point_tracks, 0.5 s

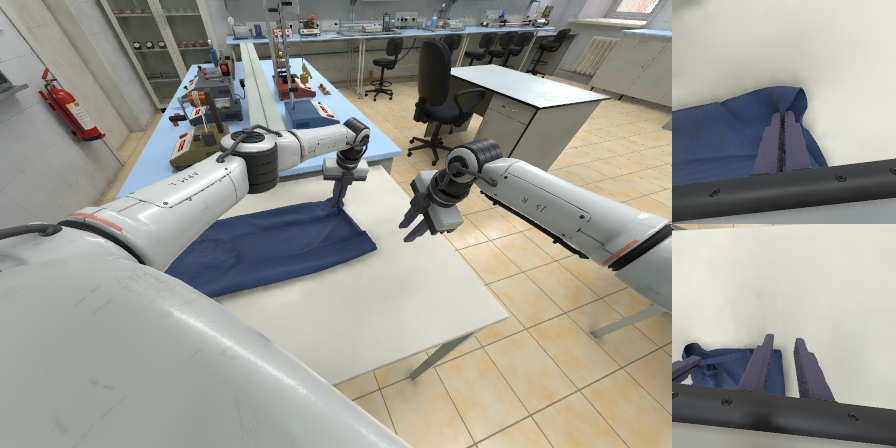R 186 20 586, -13 47 88, 19 88 -44, 29. L 2 -76 770, -18 59 79, 97 -2 23, 5. Base. Head 32 46. Camera 1336, 0 -70 -72
0: (428.9, 206.1, 0.481)
1: (403.1, 222.3, 0.597)
2: (409.3, 239.0, 0.575)
10: (342.7, 174.3, 0.675)
11: (339.1, 200.8, 0.773)
12: (332.1, 200.8, 0.767)
base: (0.000, 0.000, 0.000)
head: (0.558, 0.801)

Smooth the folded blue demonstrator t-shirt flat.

0: (429.0, 206.2, 0.481)
1: (403.2, 222.3, 0.597)
2: (409.4, 239.1, 0.575)
10: (340.3, 169.9, 0.663)
11: (338.1, 197.4, 0.761)
12: (331.7, 197.7, 0.756)
